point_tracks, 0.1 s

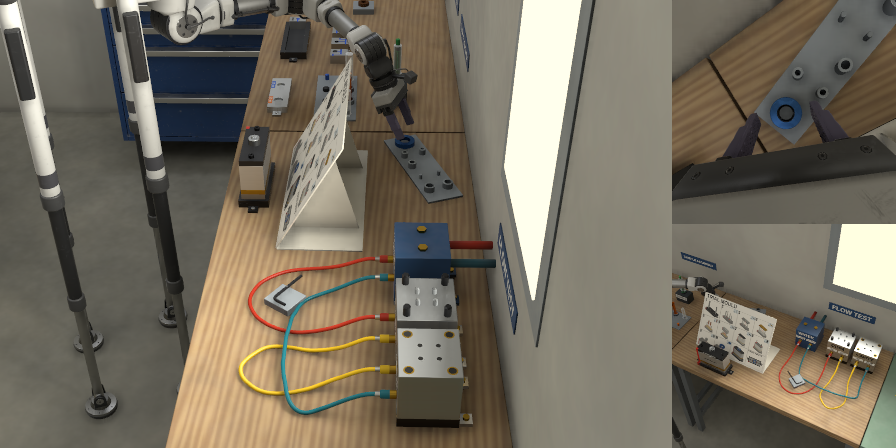R 175 -248 2316, 40 82 41, -37 55 -75, 70. Base. Camera 1230, -1 -81 -59
0: (385.5, 85.1, 2.268)
1: (408.5, 118.2, 2.350)
2: (397.7, 134.7, 2.283)
base: (0.000, 0.000, 0.000)

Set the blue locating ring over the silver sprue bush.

0: (385.2, 89.6, 2.276)
1: (408.1, 122.4, 2.358)
2: (397.3, 138.9, 2.291)
